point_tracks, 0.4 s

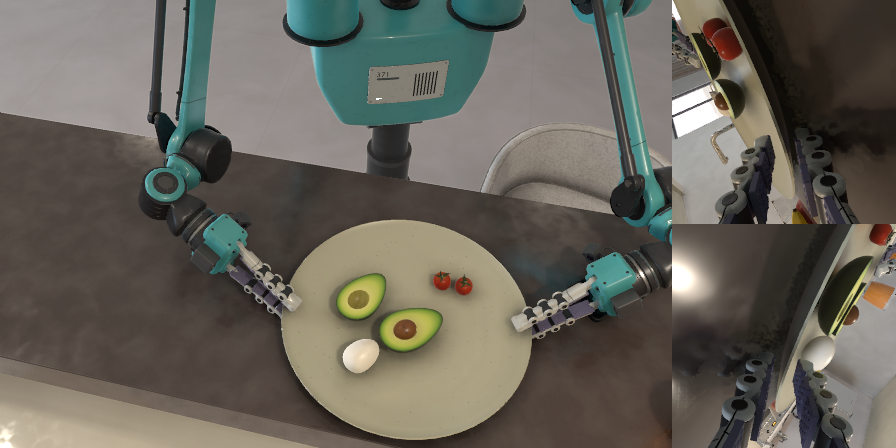R -80 123 943, 75 67 -1, 45 -52 -72, 19. L 292 153 918, -87 47 17, 46 60 66, 19. Camera 839, 0 -63 -78
0: (225.9, 250.5, 0.945)
1: (278.4, 307.3, 0.958)
2: (288.4, 296.5, 0.929)
10: (602.9, 288.6, 0.897)
11: (531.1, 330.5, 0.931)
12: (524.8, 317.9, 0.905)

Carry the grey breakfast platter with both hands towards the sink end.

0: (226.2, 250.5, 0.945)
1: (281.0, 304.8, 0.950)
2: (286.2, 299.2, 0.936)
10: (603.3, 288.6, 0.896)
11: (530.0, 327.6, 0.924)
12: (526.7, 321.0, 0.910)
